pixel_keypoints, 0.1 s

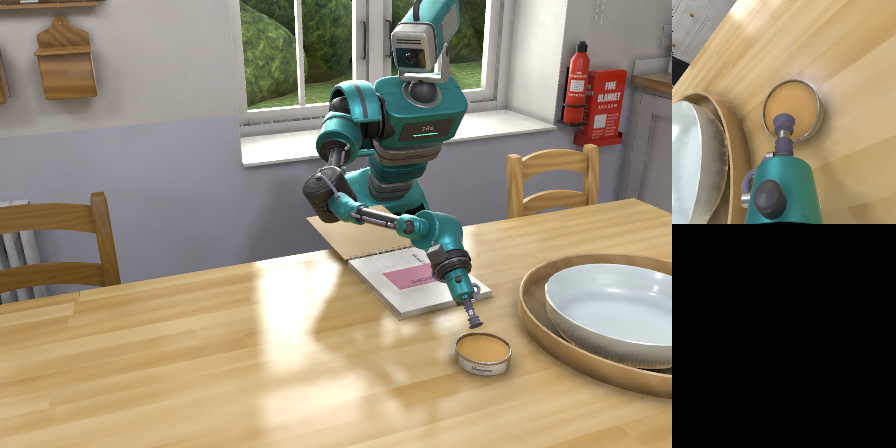R 231 168 1024, 26 83 -49, -93 35 9, 40. Camera 606, -2 -92 -38

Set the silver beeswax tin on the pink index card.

R614569503657655504622672503
